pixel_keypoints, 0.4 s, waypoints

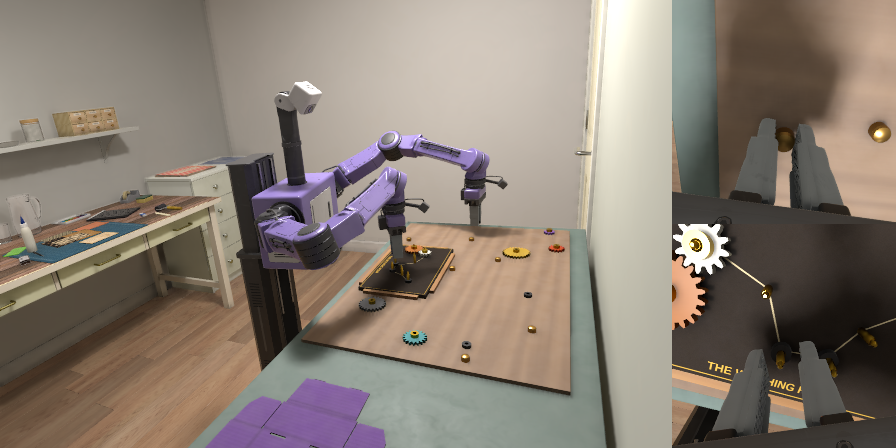R 180 82 1284, 12 94 31, 3 31 -95, 27. L 484 -10 1510, 11 94 31, -51 32 -80, 16. Base. Camera 1356, -11 -95 -31

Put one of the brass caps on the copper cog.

R598478415605534421610545410 L614437453614491458617488450 B500500500
